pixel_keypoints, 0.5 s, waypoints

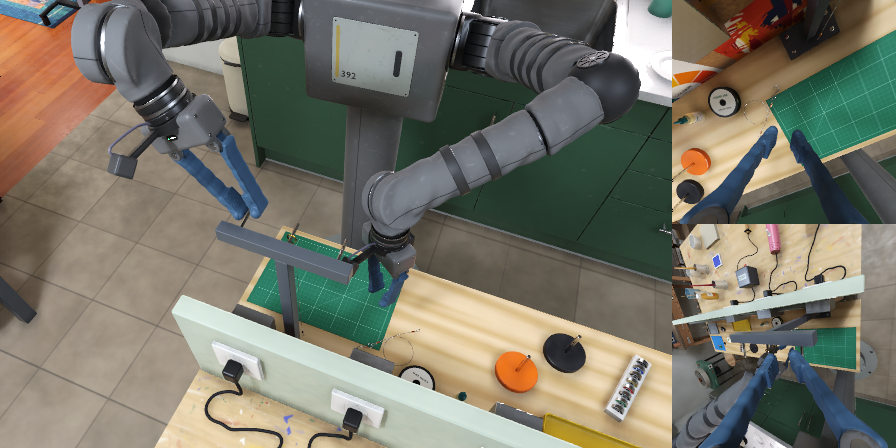R -122 -26 692, 47 68 57, -80 6 59, 18. L 88 130 958, 0 67 74, -51 -64 57, 21. Camera 957, 2 -60 -80

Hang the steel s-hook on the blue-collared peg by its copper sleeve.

R357370500421469500402472500 L545604524546630530554652536
